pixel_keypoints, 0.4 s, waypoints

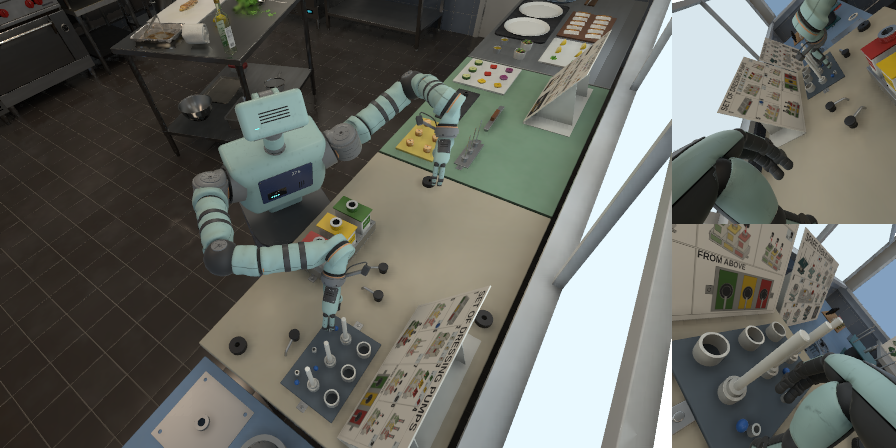R -5 256 1013, 7 63 77, -33 74 -58, 46, tips 13 10 105, 20 68 105, 6 68 105. L 297 -143 1092, 7 64 77, 15 -77 62, 46, tips 13 -10 104, 20 -68 106, 5 -68 105. Base. Camera 1019, -7 -64 -77

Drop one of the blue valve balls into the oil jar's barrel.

R494612505502625506493660502t500500500i500500500m500500500 L605378500598417498599436503t500500500i500500500m500500500 B500500500
